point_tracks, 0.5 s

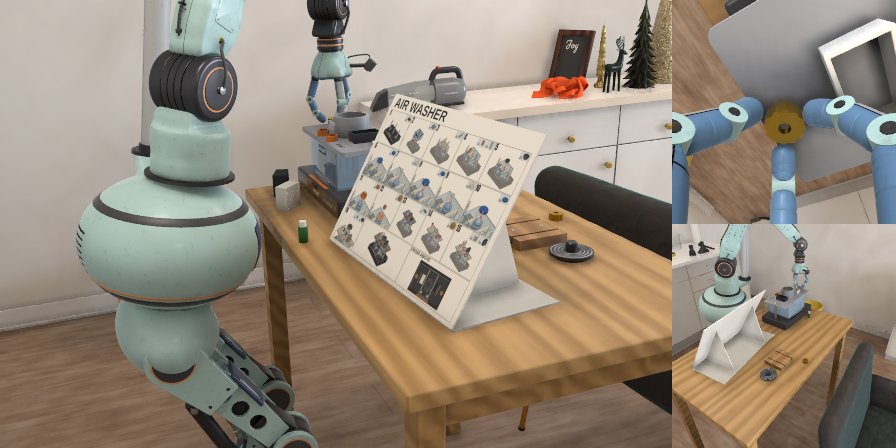R -5 -251 1692, 5 94 33, -61 29 -74, 32, tips 0 -25 146, 20 12 146, -22 12 147. Base. Camera 496, -4 -94 -34
0: (330.1, 62.8, 1.652)
1: (339.5, 113.1, 1.711)
2: (325.7, 117.2, 1.673)
3: (0.000, -0.025, 0.146)
4: (0.020, 0.012, 0.146)
5: (-0.022, 0.012, 0.147)
base: (0.000, 0.000, 0.000)

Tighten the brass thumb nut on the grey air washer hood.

0: (330.3, 63.0, 1.651)
1: (337.9, 114.3, 1.699)
2: (327.6, 116.2, 1.684)
3: (0.000, -0.017, 0.145)
4: (0.013, 0.008, 0.145)
5: (-0.013, 0.007, 0.145)
